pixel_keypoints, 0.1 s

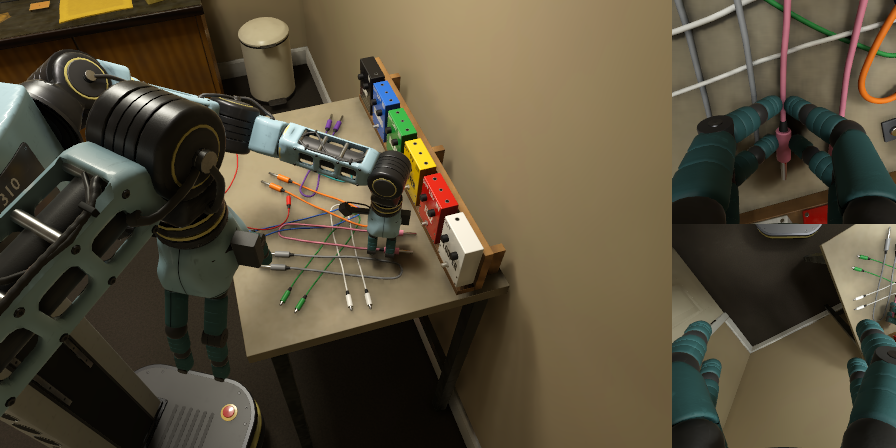R -111 82 508, 4 62 78, 23 -77 60, 112, tips 19 -66 131, 19 66 131, -19 66 131, -19 -66 131. L 97 49 1068, 0 62 78, 15 -77 61, 0, tips 18 7 133, 19 -9 133, -19 -12 130, -19 12 130. Base. Camera 888, -4 -62 -78

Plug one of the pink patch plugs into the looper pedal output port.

R361511500 L550473487544524486544532489t500481490i500526485m500520490r500480490 B500500500
